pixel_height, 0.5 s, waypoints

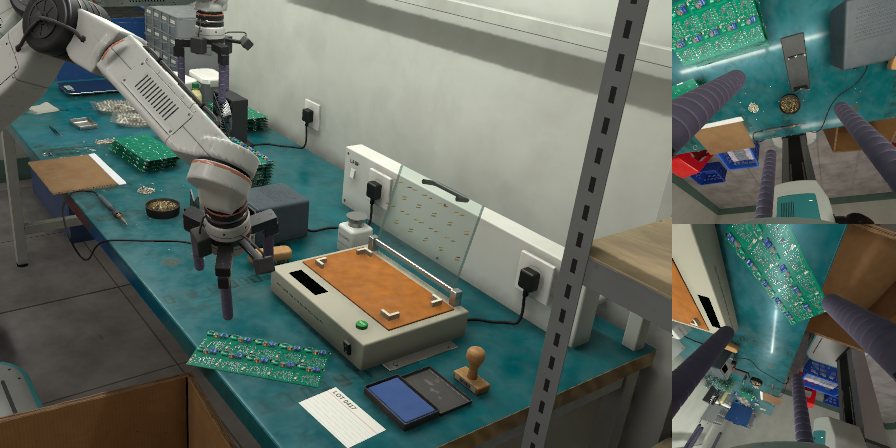R -129 589 1061, 1 93 37, 2 37 -93, 116. L -270 454 1735, 0 100 0, 56 0 -83, 116. Camera 748, 3 41 91, 100 -7 0

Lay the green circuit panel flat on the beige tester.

R264310077522531500500 L209091295
